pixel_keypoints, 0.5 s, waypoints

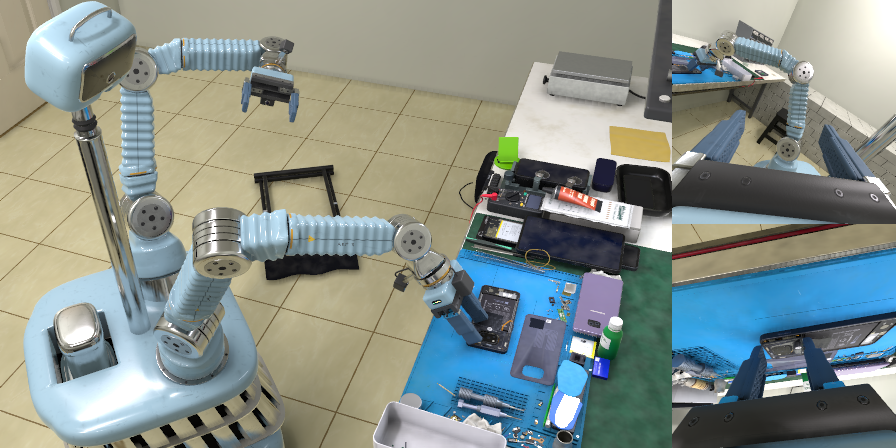R 256 187 1374, 60 74 32, 34 -59 73, 47. L -145 -250 1628, 3 68 -73, -96 -18 -20, 94. Camera 1040, -3 -78 -63

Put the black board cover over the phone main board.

R602581500634671499641631502 L435283500
